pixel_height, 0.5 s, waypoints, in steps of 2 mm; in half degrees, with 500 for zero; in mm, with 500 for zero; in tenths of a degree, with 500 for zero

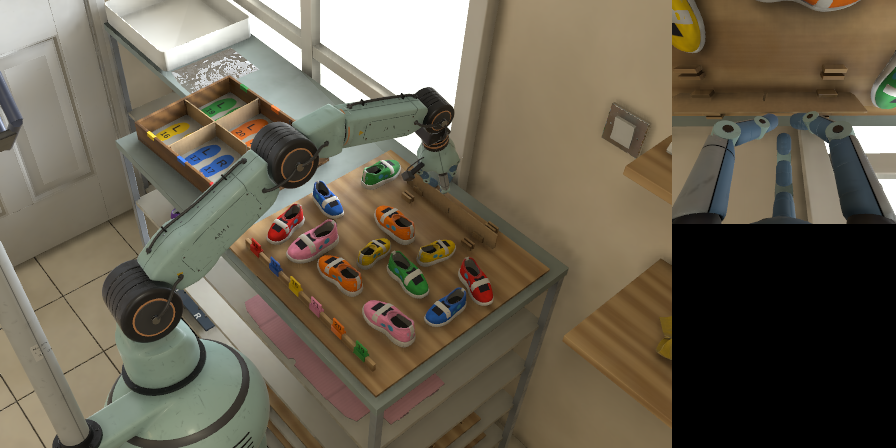R 258 1234 1348, 21 96 17, -17 -13 98, 18, tips 0 -17 146, 15 8 146, -15 8 146. Base. Camera 2144, 1 71 70, 100 -1 0

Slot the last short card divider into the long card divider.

R438194436501500500500t500500500i500500500m500500500 B500500500
